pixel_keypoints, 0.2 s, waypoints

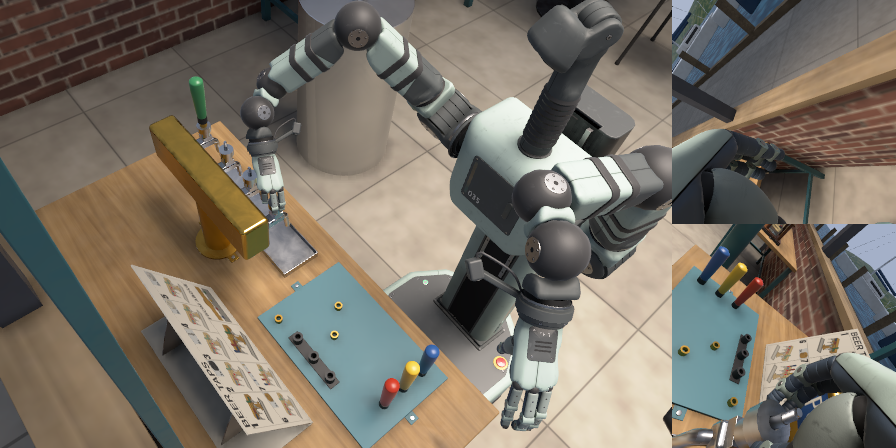R -136 -50 1236, -3 65 76, 25 74 -62, 26, tips 10 19 104, 21 58 105, 5 58 105, -8 34 52. L 223 210 723, -7 58 81, 8 -81 59, 81, tips 13 10 103, 18 -89 104, 3 -89 105, -11 -90 102. Base. Camera 1237, 7 -58 -81

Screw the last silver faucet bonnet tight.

R441409499444460495434472504t506532488i498485496m500486495r500500497 L701683500664684500671796500 B500500500
